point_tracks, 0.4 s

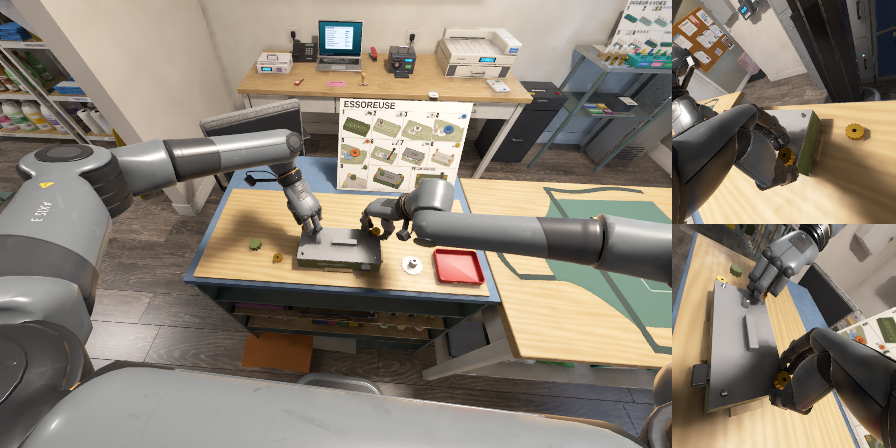R 113 20 683, 0 61 80, -73 -54 42, 32, tips 17 22 123, 26 71 125, 6 71 125, -13 41 66. L -90 7 694, 0 60 80, -67 -59 45, 33, tips 17 -22 123, 26 -72 125, 6 -72 125, -13 -40 66. Base. Head 6 53. Camera 643, 0 -60 -80
0: (381.0, 201.5, 0.588)
1: (382.2, 235.3, 0.672)
2: (367.5, 225.1, 0.694)
3: (0.017, 0.022, 0.123)
4: (0.026, 0.071, 0.125)
5: (0.006, 0.071, 0.125)
6: (-0.013, 0.041, 0.066)
10: (298.8, 196.7, 0.598)
11: (298.3, 219.8, 0.706)
12: (309.7, 230.9, 0.682)
13: (0.017, -0.022, 0.123)
14: (0.026, -0.072, 0.125)
15: (0.006, -0.072, 0.125)
16: (-0.013, -0.040, 0.066)
base: (0.000, 0.000, 0.000)
head: (0.105, 0.927)

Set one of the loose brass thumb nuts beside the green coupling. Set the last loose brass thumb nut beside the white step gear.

0: (381.5, 201.1, 0.589)
1: (376.1, 237.3, 0.669)
2: (374.1, 222.2, 0.700)
5: (0.006, 0.071, 0.124)
10: (299.4, 196.0, 0.600)
11: (305.4, 217.3, 0.712)
12: (302.9, 232.3, 0.680)
15: (0.006, -0.072, 0.124)
